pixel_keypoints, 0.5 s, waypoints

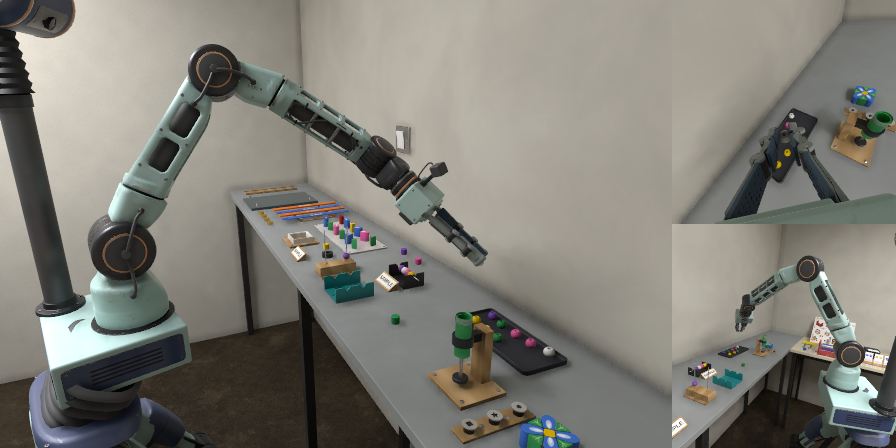R 279 57 893, 70 70 -12, -43 27 -86, 19. Base. Camera 516, -3 -96 -30

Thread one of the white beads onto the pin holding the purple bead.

R564467529604517561606525565 B500500500
